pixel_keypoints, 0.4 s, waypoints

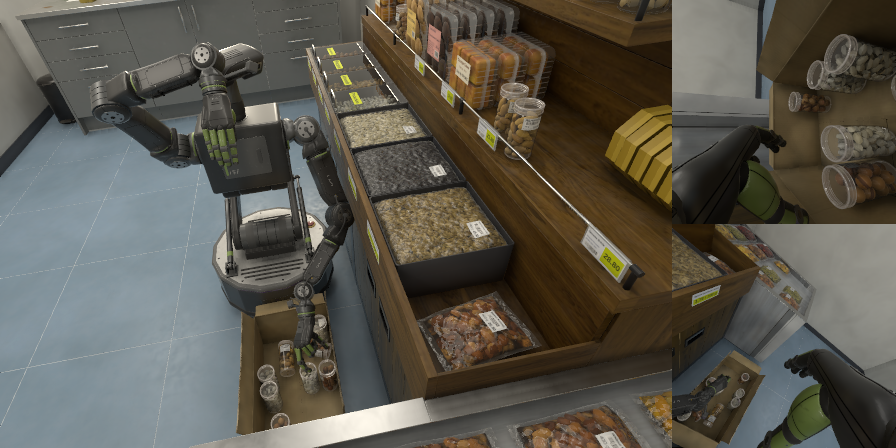R -265 -192 1016, 8 75 66, 17 64 -75, 96, tips 15 -12 123, 21 106 124, 4 106 125, -13 107 122, -28 104 102. L -66 449 1331, 57 80 17, 57 -54 62, 87, tips 15 3 124, 24 -99 126, 7 -98 126, -10 -40 66, -22 -39 60. Camera 1419, -8 -75 -66

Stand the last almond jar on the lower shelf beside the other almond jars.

R385322500 L458657503488668519475713507t500508499i500493498m500492499r500500500l501500499
